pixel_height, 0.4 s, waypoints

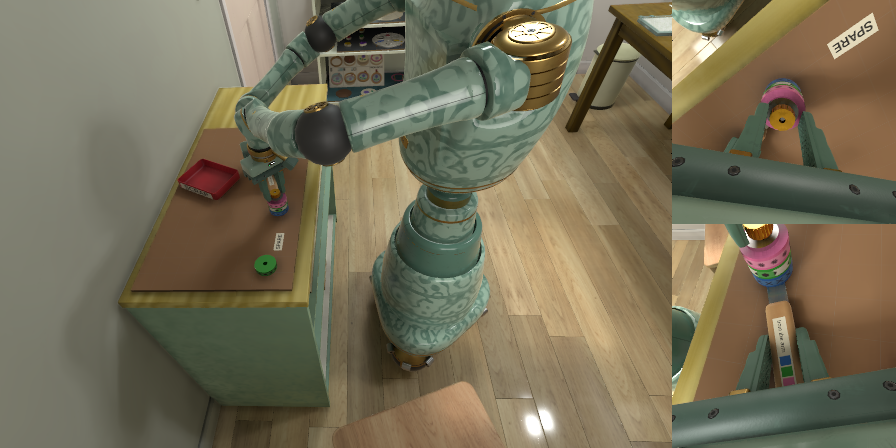R -226 700 802, 22 71 -67, -95 0 -31, 27. L -196 649 700, 0 100 0, -76 1 -65, 34. Base. Camera 728, -4 74 67, 100 6 0

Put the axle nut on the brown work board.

R270180029500500500473 L273191079500603501500
